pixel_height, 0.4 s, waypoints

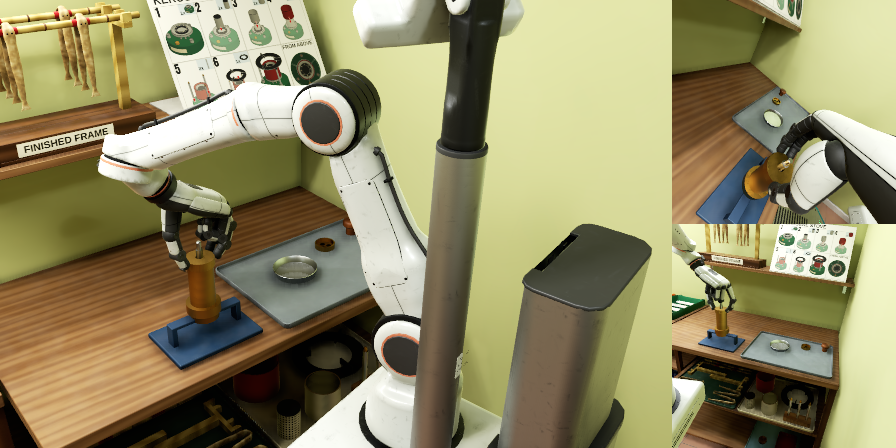R -263 720 1210, 1 100 2, 68 -2 73, 52, tips 20 31 176, 34 105 178, 9 105 178, -15 61 79, -31 59 72. Base. Camera 923, 1 47 88, 100 -2 0

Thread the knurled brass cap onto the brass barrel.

R196253202499582499485t504519496i499491499m500490498r500500500l501500501 B500500500
